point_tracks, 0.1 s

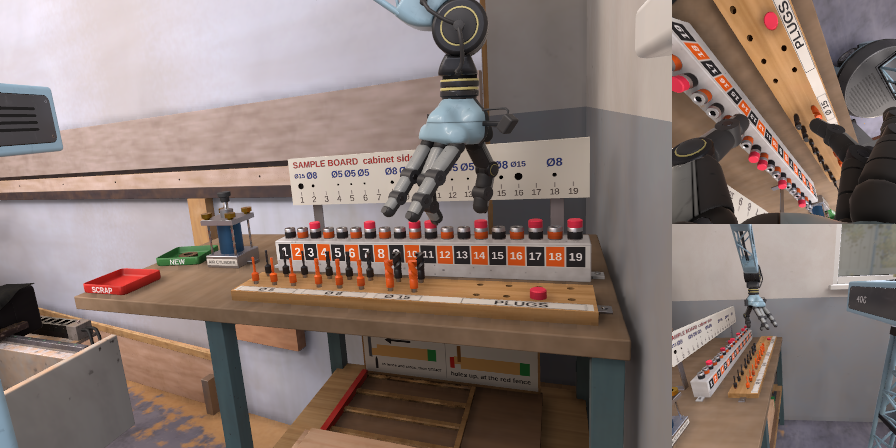R 201 -29 807, 4 97 25, -83 17 -53, 83, tips 0 -60 176, 30 124 157, 0 46 178, -30 121 160. Base. Camera 311, -10 -97 -20
0: (457.2, 132.6, 0.778)
1: (476.2, 201.1, 0.835)
2: (433.2, 210.2, 0.780)
3: (0.000, -0.060, 0.176)
4: (0.030, 0.124, 0.157)
5: (0.000, 0.046, 0.178)
6: (-0.030, 0.121, 0.160)
base: (0.000, 0.000, 0.000)

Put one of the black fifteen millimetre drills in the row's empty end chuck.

0: (441.7, 137.9, 0.788)
1: (456.6, 205.8, 0.842)
2: (421.3, 213.3, 0.797)
3: (0.000, -0.051, 0.176)
4: (0.030, 0.123, 0.157)
5: (0.000, 0.034, 0.178)
6: (-0.030, 0.125, 0.157)
